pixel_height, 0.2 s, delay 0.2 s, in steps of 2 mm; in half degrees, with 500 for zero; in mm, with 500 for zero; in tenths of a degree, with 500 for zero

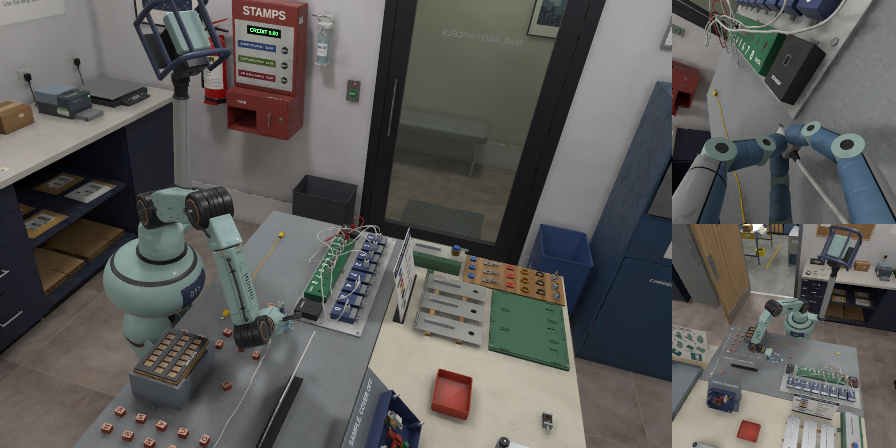R -83 1084 1178, 25 50 83, -15 87 -48, 5, tips 0 -6 142, 13 2 145, -13 2 145. Base. Camera 2023, 4 53 85, 100 -8 0

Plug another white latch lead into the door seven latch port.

R282314473500500500507t500513491i473489480m529490479
